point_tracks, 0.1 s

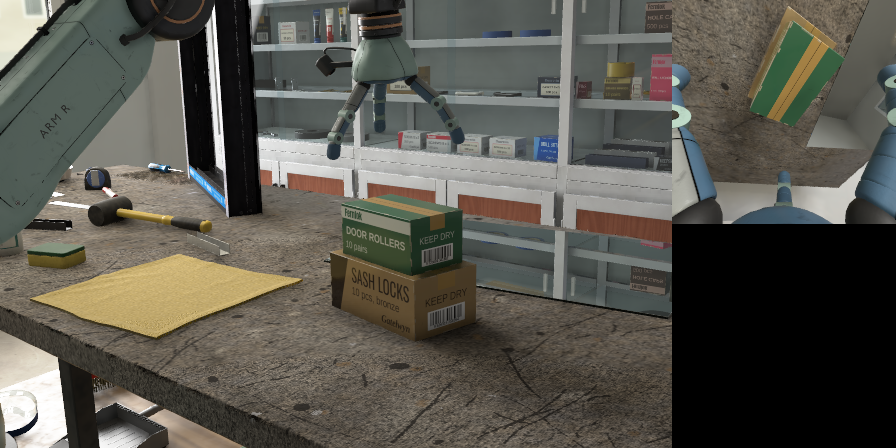R 78 -116 1106, 10 95 30, 81 -25 53, 142, tips 0 -99 136, 85 50 136, -85 50 136. Camera 414, -3 -97 -23
0: (382.3, 57.0, 1.071)
1: (344.0, 153.9, 1.063)
2: (431.6, 131.2, 1.150)
3: (0.000, -0.099, 0.136)
4: (0.085, 0.050, 0.136)
5: (-0.085, 0.050, 0.136)

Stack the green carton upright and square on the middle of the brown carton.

0: (374.7, 52.8, 1.059)
1: (335.6, 150.6, 1.051)
2: (424.8, 128.5, 1.137)
4: (0.086, 0.050, 0.136)
5: (-0.086, 0.050, 0.136)
